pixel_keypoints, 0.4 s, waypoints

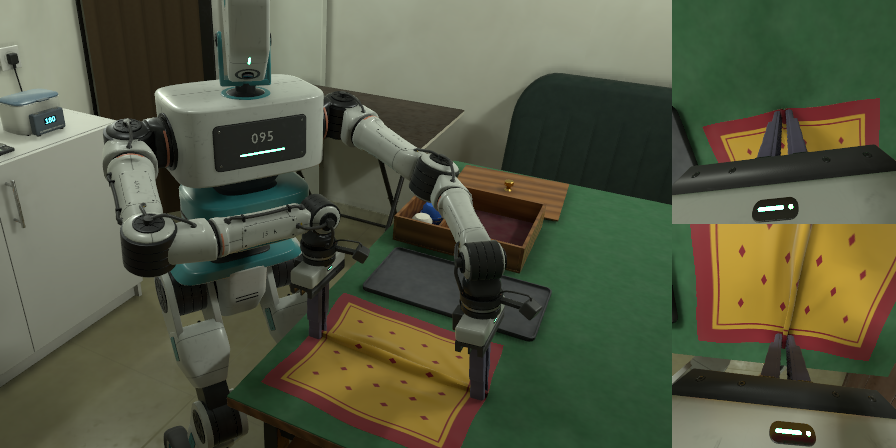R -37 211 1211, -2 89 46, -48 40 -78, 10. L 255 293 1072, 8 91 41, -49 39 -78, 10. Base. Camera 766, 3 -88 -47

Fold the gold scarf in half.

R482567491484638490477648494 L644646491641737493645725489 B500500500
